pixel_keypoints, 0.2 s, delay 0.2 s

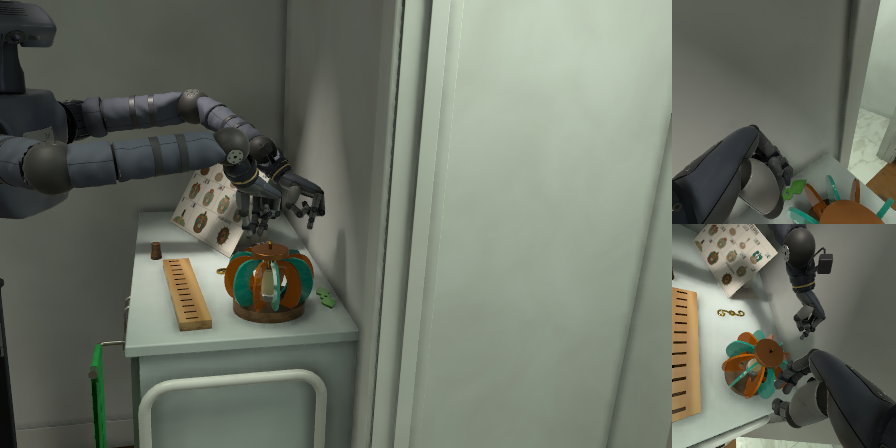R -176 14 1369, -5 96 28, 44 -24 87, 12, tips 15 33 124, 24 61 126, 6 60 125, -10 41 66, -21 39 60. L -64 1 1551, 8 99 -15, -100 8 -1, 0, tips 21 -44 81, 17 -48 124, 6 -43 74, -10 -40 66, -22 -39 59. Base. Camera 1592, 5 -96 -28

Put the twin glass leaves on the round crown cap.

R417425499412511497422504501t500500500i500500500m500499500r500500499l500500500 L477487547485553532494551535t501500501i500500500m500500500r501500501l500500500 B500500500
